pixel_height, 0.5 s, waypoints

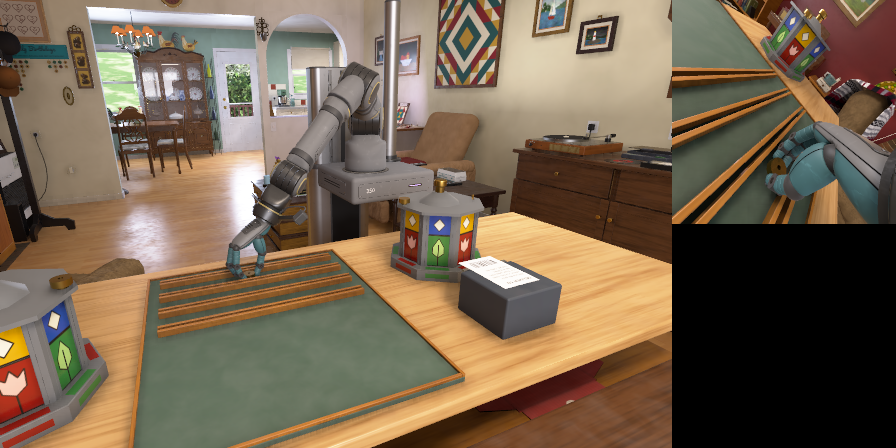R -190 359 761, 0 100 0, -87 0 -50, 17, tips 13 24 104, 20 53 105, 5 54 105. Base. Camera 381, -1 32 95, 100 2 0

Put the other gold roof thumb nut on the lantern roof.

R247263041500499500485t501515496i499493498m500493497 B500500500
